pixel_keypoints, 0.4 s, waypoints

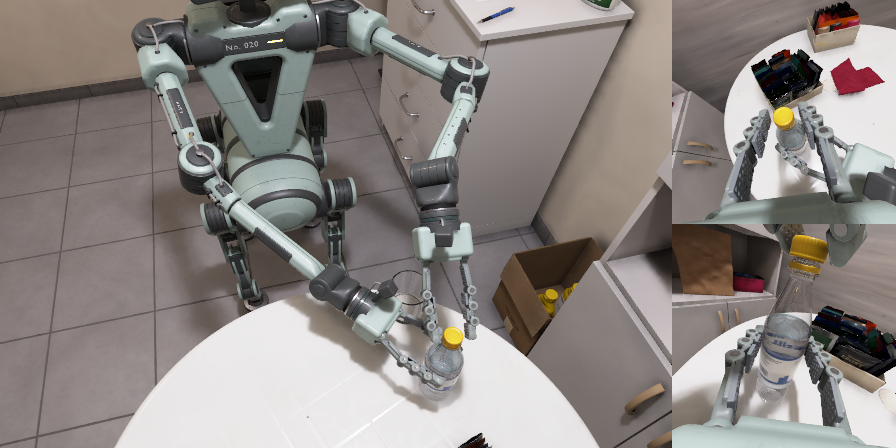R 184 240 865, 81 54 -22, -57 65 -51, 56. L 181 163 781, 10 99 -5, -99 10 -6, 43. Camera 1659, -1 -62 -78

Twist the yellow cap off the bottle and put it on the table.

R547644500613681499595729502 L639545492598644508637664484
